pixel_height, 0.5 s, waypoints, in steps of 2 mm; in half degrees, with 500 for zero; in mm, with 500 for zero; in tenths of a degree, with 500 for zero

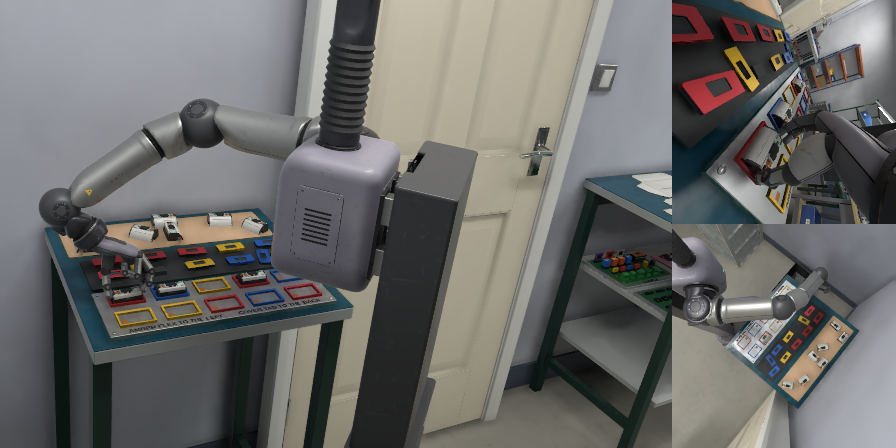R -295 740 1214, 22 95 -21, 88 -10 46, 50, tips 12 3 105, 20 66 105, 5 65 105, -8 36 47. Base. Camera 1626, 6 41 91, 99 -13 0

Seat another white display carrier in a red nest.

R128290440501500500485t501514500i499488498m500497499r500500500 B500500500
